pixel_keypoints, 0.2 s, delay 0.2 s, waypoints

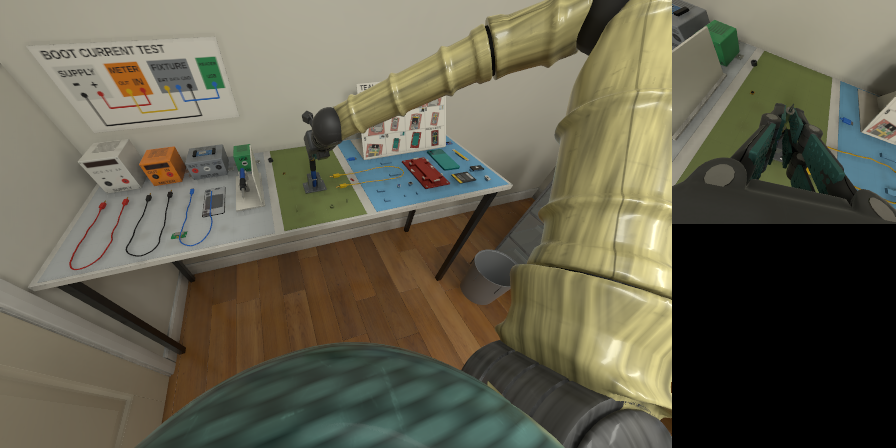R -78 -245 783, -27 -5 96, 93 -27 25, 8. Base. Camera 1371, 0 -68 -73

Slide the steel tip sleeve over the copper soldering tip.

R483375500469392496483388504 B499500500
